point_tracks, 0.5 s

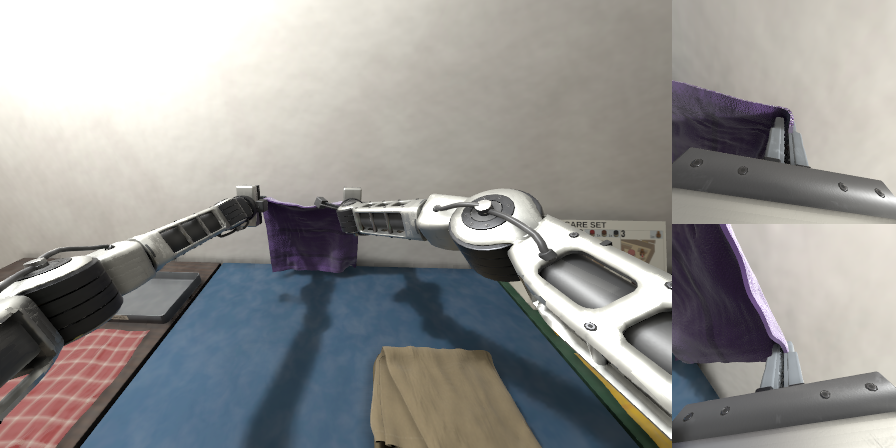R 49 -68 704, 6 -26 96, 2 -97 -26, 3. L -236 -76 718, 5 -26 96, 1 -97 -26, 3. Base. Head -2 28. Camera 1384, 0 -88 -47
0: (351.0, 208.8, 0.589)
1: (350.3, 204.9, 0.707)
2: (350.6, 197.7, 0.701)
10: (245.1, 206.2, 0.603)
11: (261.2, 195.6, 0.715)
12: (261.8, 202.7, 0.721)
base: (0.000, 0.000, 0.000)
head: (-0.035, 0.488)

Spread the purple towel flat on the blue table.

0: (351.1, 213.5, 0.609)
1: (350.5, 207.3, 0.727)
2: (350.7, 201.2, 0.721)
10: (248.2, 211.0, 0.623)
11: (263.3, 199.1, 0.734)
12: (263.9, 205.1, 0.740)
